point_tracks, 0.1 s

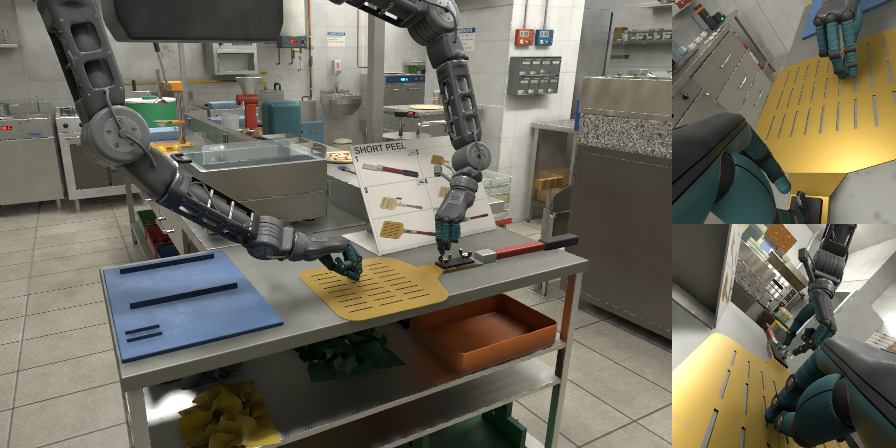R 34 118 1187, 54 79 30, 80 -59 12, 0, tips 15 50 122, 25 52 126, 6 54 127, -10 42 59. L 258 55 1233, 0 95 31, 51 -27 82, 9, tips 15 -30 125, 15 -64 126, 6 -44 74, -10 -40 66. Base. Camera 484, -1 -95 -30
0: (321.1, 233.8, 1.152)
1: (346.6, 277.6, 1.186)
2: (353.5, 272.3, 1.188)
3: (0.015, 0.050, 0.122)
4: (0.025, 0.052, 0.126)
5: (0.006, 0.054, 0.127)
6: (-0.010, 0.042, 0.059)
10: (447.5, 197.5, 1.196)
11: (446.1, 244.6, 1.245)
12: (442.0, 248.3, 1.222)
13: (0.015, -0.030, 0.125)
14: (0.015, -0.064, 0.126)
15: (0.006, -0.044, 0.074)
16: (-0.010, -0.040, 0.066)
base: (0.000, 0.000, 0.000)

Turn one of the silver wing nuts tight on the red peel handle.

0: (320.5, 236.5, 1.153)
1: (345.4, 280.4, 1.188)
2: (352.4, 275.2, 1.190)
3: (0.016, 0.049, 0.122)
4: (0.023, 0.046, 0.124)
5: (0.006, 0.048, 0.124)
10: (447.6, 202.4, 1.201)
11: (446.0, 249.1, 1.250)
12: (442.3, 252.9, 1.226)
15: (0.006, -0.044, 0.073)
16: (-0.010, -0.040, 0.065)
